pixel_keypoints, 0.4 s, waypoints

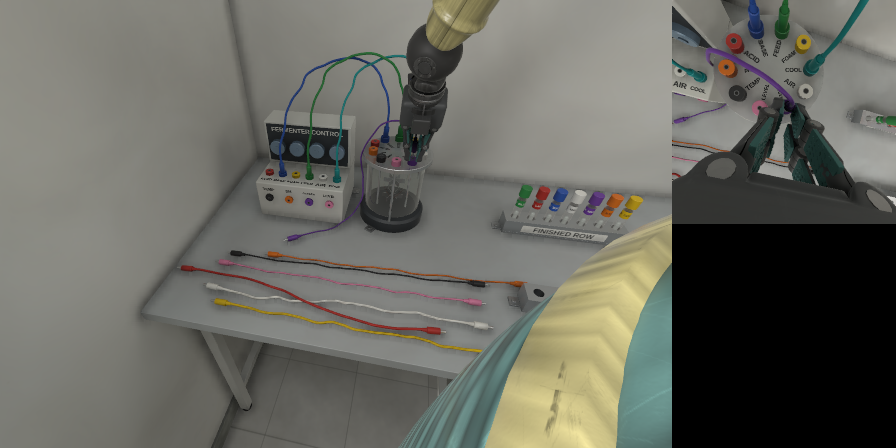R 175 -169 728, 8 46 89, 98 14 -16, 12. Base. Camera 602, -1 -75 -66

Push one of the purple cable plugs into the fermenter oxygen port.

R584334515572393511580394514 B500500500
